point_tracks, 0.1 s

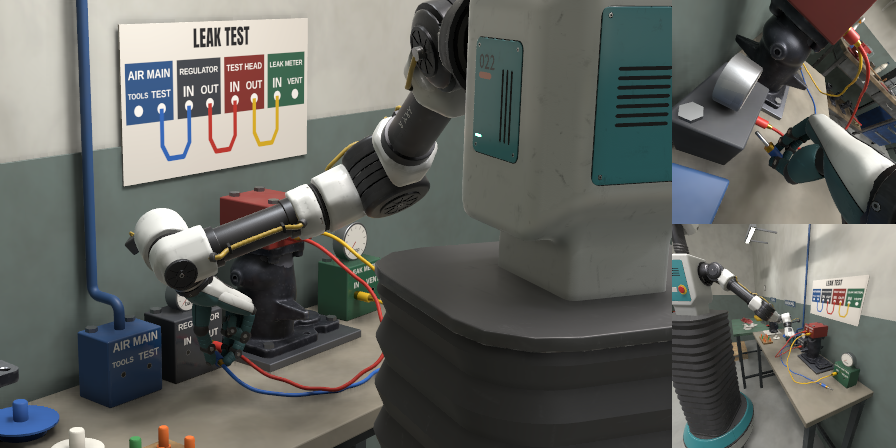R -170 195 1622, -2 97 23, 74 -14 65, 5, tips 24 37 124, 24 61 127, 6 53 124, -10 43 56, -22 42 51. Base. Camera 1411, 1 -97 -22
0: (219.3, 276.8, 1.595)
1: (212.8, 357.1, 1.614)
2: (226.5, 353.5, 1.630)
3: (0.024, 0.037, 0.124)
4: (0.024, 0.061, 0.127)
5: (0.006, 0.053, 0.124)
6: (-0.010, 0.043, 0.056)
7: (-0.022, 0.042, 0.051)
base: (0.000, 0.000, 0.000)

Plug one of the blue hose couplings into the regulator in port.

0: (219.2, 276.8, 1.595)
1: (214.1, 356.7, 1.615)
2: (225.1, 353.8, 1.628)
3: (0.023, 0.084, 0.094)
4: (0.018, 0.029, 0.112)
5: (0.004, 0.033, 0.112)
7: (-0.021, 0.041, 0.051)
